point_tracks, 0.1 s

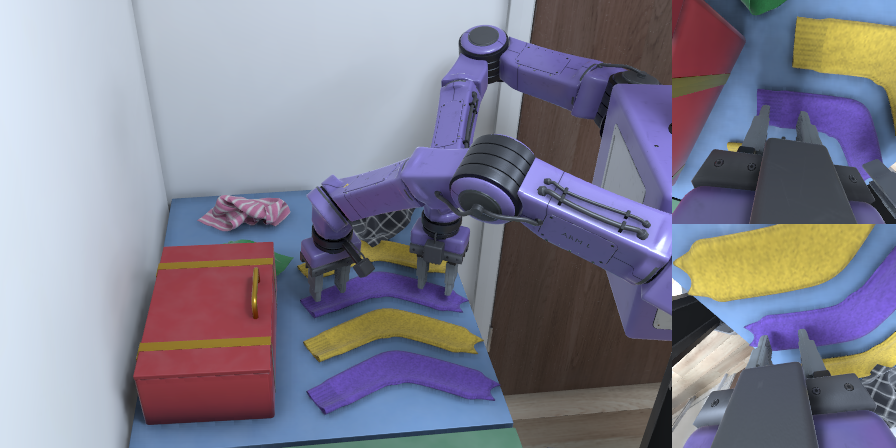R 184 108 1334, 1 82 57, -92 -21 32, 40. L -15 116 1324, -6 72 69, 89 -28 37, 40. Base. Camera 890, -2 -82 -57
0: (439.6, 228.6, 1.265)
1: (451.0, 285.8, 1.324)
2: (419.3, 278.0, 1.343)
10: (330.5, 240.5, 1.241)
11: (341.4, 281.8, 1.335)
12: (312.0, 292.0, 1.313)
base: (0.000, 0.000, 0.000)

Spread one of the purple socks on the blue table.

0: (439.5, 231.1, 1.268)
1: (450.7, 287.9, 1.327)
2: (419.1, 280.2, 1.346)
10: (330.5, 243.4, 1.245)
11: (341.4, 284.3, 1.339)
12: (312.1, 294.5, 1.317)
